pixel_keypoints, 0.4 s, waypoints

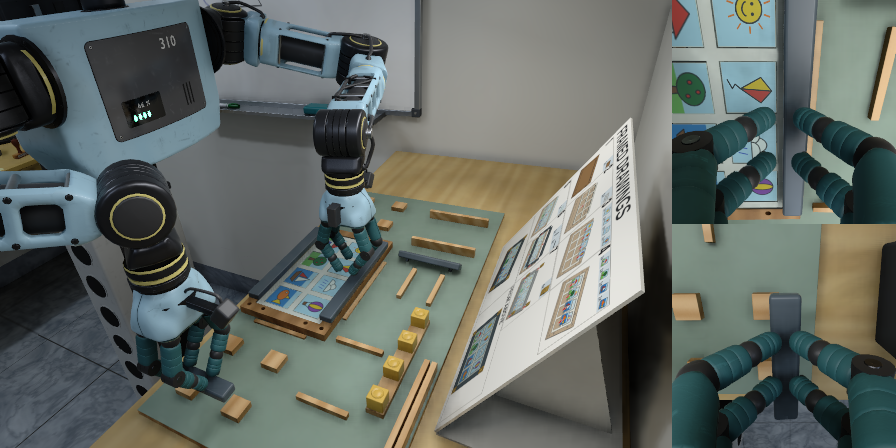R -166 169 523, 9 86 51, -47 49 -74, 4, tips 19 -9 130, 19 12 131, -19 12 131, -19 -9 130. L 24 60 742, 8 86 51, 88 18 -44, 11, tips 19 14 131, 19 -14 131, -19 -13 131, -19 14 131. Base. Camera 492, -9 -86 -50

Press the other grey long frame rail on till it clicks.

R330593500365703497353722504t500510496i500483492m500482491r500516492 L514470506529568503509561506t500500500i500500500m500500500r500500500 B500500500
